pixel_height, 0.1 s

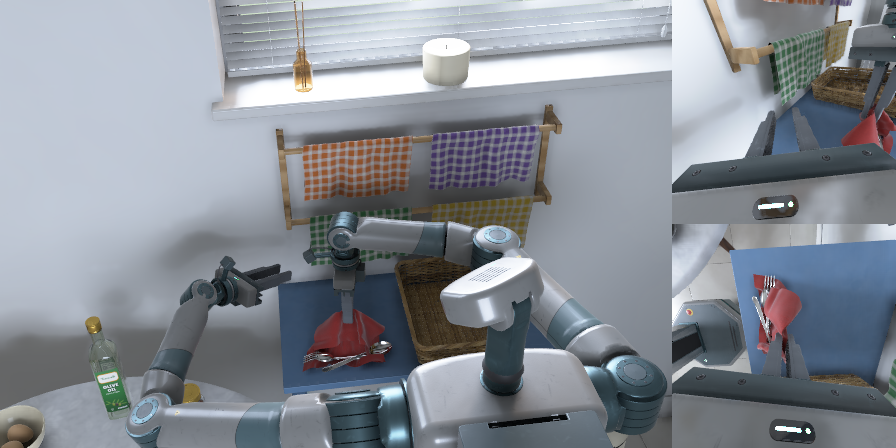R -30 1253 1356, 0 100 -1, 10 1 100, 8. L -197 1196 1463, 67 30 68, 72 0 -70, 31. Base. Camera 1364, -3 58 81, 100 5 0

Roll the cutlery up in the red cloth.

R344312105501494500498 L280272169 B500500500
